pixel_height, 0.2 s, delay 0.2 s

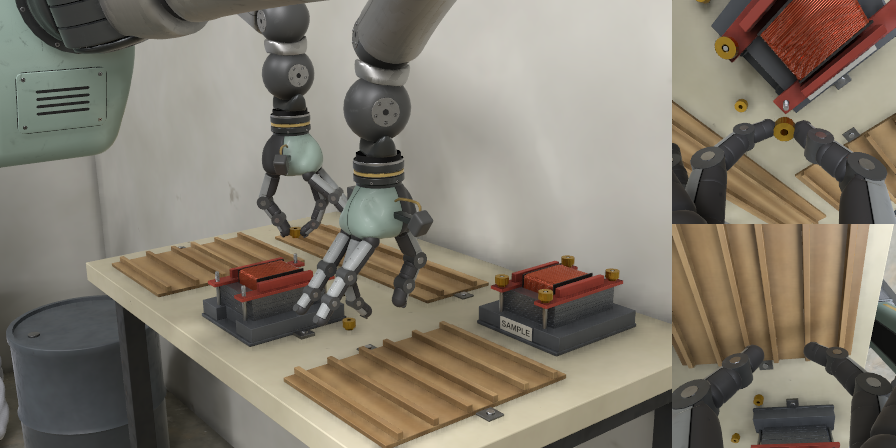R 44 369 986, 1 100 1, -83 1 -56, 34, tips 0 -27 145, 23 102 129, 0 25 146, -23 101 131. L -74 356 1281, 0 100 1, -98 0 21, 13, tips 0 16 144, 23 -102 129, 0 -14 146, -23 -96 135. Base. Camera 470, -1 27 96, 100 3 0

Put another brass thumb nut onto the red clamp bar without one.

R381298101500500500501t500501500i500500500m500500500r500503497 L293226114500497500487t500486494i500500500m500520491r500500500 B500500500
